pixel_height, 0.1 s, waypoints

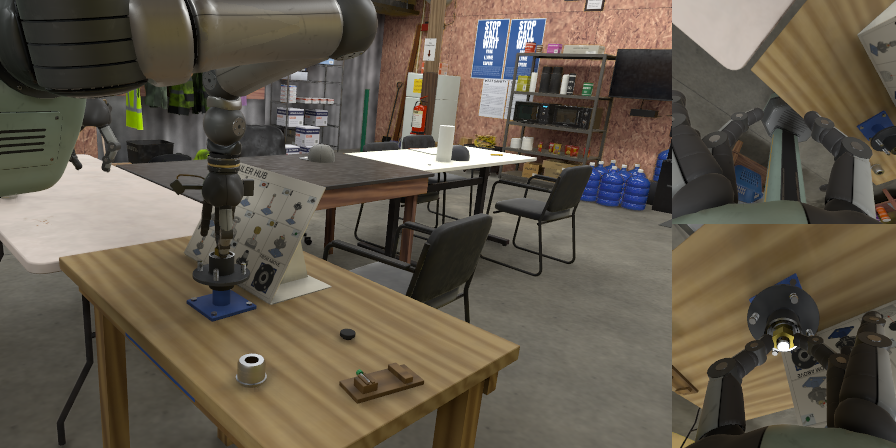R -201 330 976, -1 100 0, -35 -1 94, 18, tips 0 -20 144, 23 90 140, 0 16 146, -23 78 145. L -539 224 1183, -1 100 -1, 99 1 -11, 47, tips 0 33 145, 23 -102 129, 0 -32 147, -23 -102 129. Base. Camera 459, 2 27 96, 100 -6 0

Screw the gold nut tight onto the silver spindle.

R221244130500562500486t500514495i500500500m500479491r500500500 L091162235500501500501t500500500i500500500m500500500r500500500 B500500500
